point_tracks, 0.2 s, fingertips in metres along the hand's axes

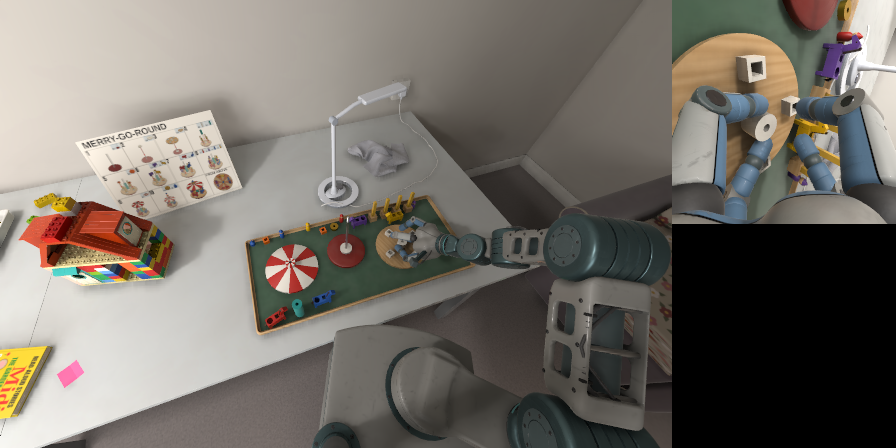R 220 44 864, -49 -8 87, 22 -98 4, 45, tips 0 -35 158, 30 0 157, 0 29 158, -32 0 158. Base. Head 8 55. Camera 1527, 0 -57 -82
0: (429.7, 241.0, 0.760)
1: (398.6, 245.6, 0.863)
2: (402.6, 226.6, 0.865)
3 thumb: (0.000, -0.035, 0.158)
4 index: (0.030, 0.000, 0.157)
5 middle: (0.000, 0.029, 0.158)
6 ring: (-0.032, 0.000, 0.158)
base: (0.000, 0.000, 0.000)
head: (0.140, 0.960)

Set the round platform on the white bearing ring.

0: (429.6, 241.0, 0.760)
1: (398.8, 244.3, 0.863)
2: (402.3, 227.9, 0.865)
3 thumb: (0.000, -0.028, 0.156)
4 index: (0.025, 0.000, 0.155)
5 middle: (0.000, 0.024, 0.155)
6 ring: (-0.024, 0.000, 0.155)
